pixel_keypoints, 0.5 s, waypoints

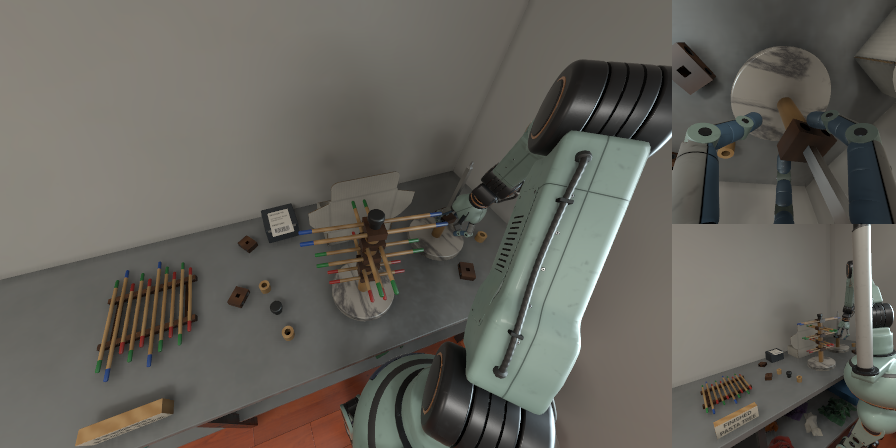R 387 -3 834, -10 42 90, -34 -87 37, 58, tips 0 -36 146, 33 19 146, -32 19 146. Base. Head -22 50. Camera 766, 0 -64 -77

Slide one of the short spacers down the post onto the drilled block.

R644468452628513455613478461t500498500i501501500m498501500 B500500500
